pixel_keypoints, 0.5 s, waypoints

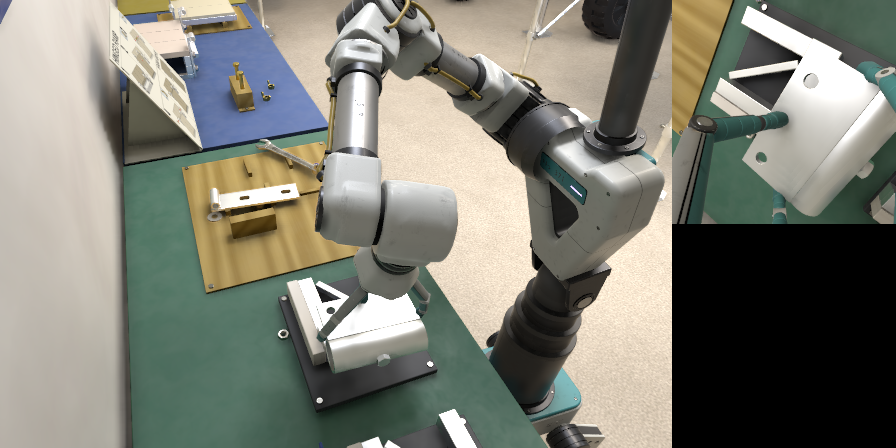R 45 121 749, -13 42 90, 26 89 -38, 104, tips 0 -2 198, 78 38 202, -78 38 202. Base. Camera 730, 0 -75 -66

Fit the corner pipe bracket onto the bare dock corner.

R556588506527573500548671513t500500500i475496505m526495505 B500500500
